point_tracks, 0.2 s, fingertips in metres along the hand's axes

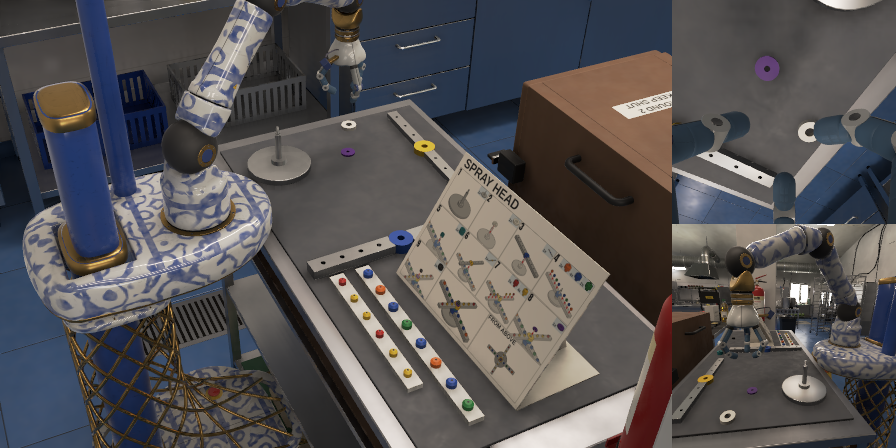R 26 -327 2131, 0 80 60, -43 -55 72, 51, tips 0 -36 141, 28 16 136, -28 16 136. Base. Camera 1206, 0 -79 -61
0: (345.9, 47.5, 2.058)
1: (351.6, 98.1, 2.105)
2: (339.2, 85.7, 2.156)
3 thumb: (0.000, -0.036, 0.141)
4 index: (0.028, 0.016, 0.136)
5 middle: (-0.028, 0.016, 0.136)
base: (0.000, 0.000, 0.000)

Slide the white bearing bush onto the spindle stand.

0: (345.8, 55.2, 2.109)
1: (351.7, 104.2, 2.157)
2: (339.6, 91.9, 2.208)
3 thumb: (0.000, -0.033, 0.137)
4 index: (0.026, 0.015, 0.135)
5 middle: (-0.026, 0.015, 0.135)
